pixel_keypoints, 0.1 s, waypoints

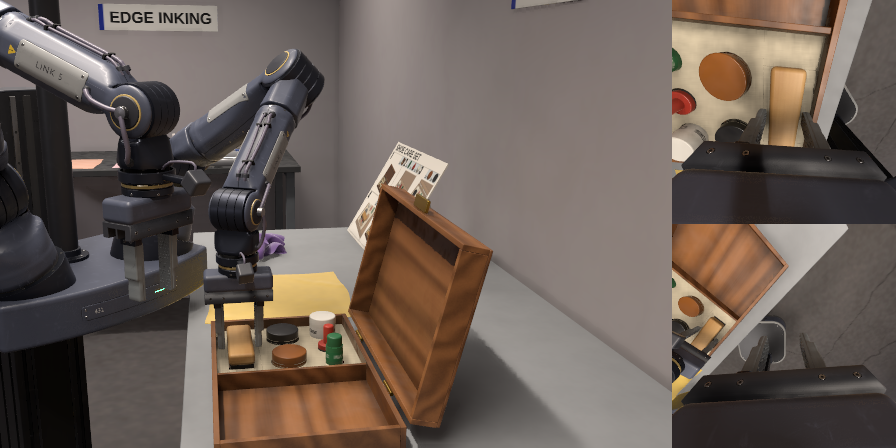R -236 79 906, -1 97 24, -49 20 -85, 44. L -162 195 1185, 0 97 24, -98 4 -17, 50. Base. Camera 1366, 1 -97 -24

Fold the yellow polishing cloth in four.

R313454501334580501299600501 L401527491382632490424629490 B500500500
